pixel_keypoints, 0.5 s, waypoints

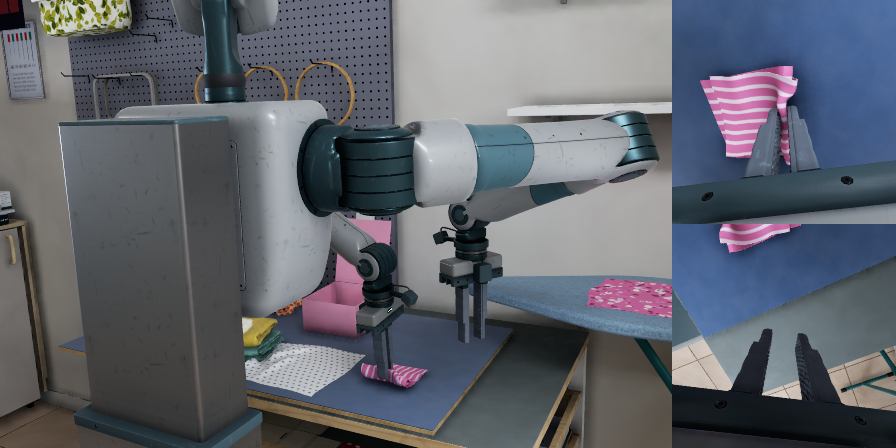R 282 229 1376, 4 98 20, 87 -13 47, 30. L 110 327 1476, 10 95 28, -55 29 -78, 10. Base. Camera 657, -4 -98 -20

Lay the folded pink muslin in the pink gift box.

R633580500 L544537543548608552552601548 B500500500
